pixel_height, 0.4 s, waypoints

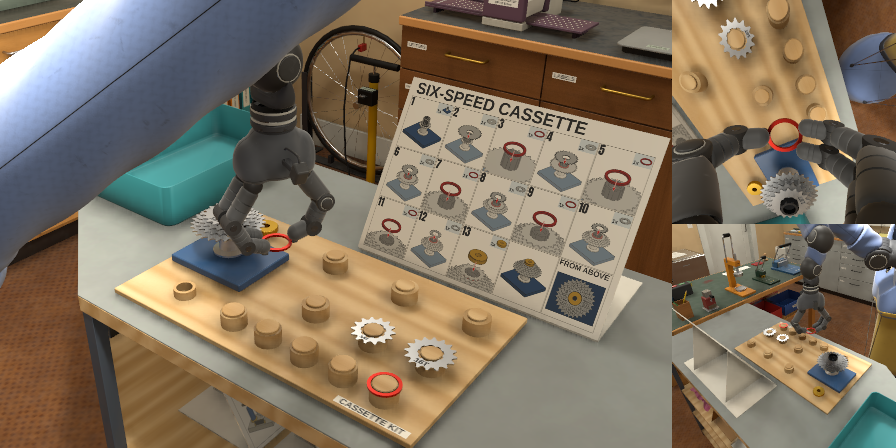R -78 562 947, -1 100 2, -90 0 -43, 32, tips 0 -29 159, 15 26 160, -15 26 160. Base. Camera 691, 0 49 87, 100 -1 0

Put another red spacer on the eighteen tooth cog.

R238205133504500501485t500502499i500497499m500497499 B500500500
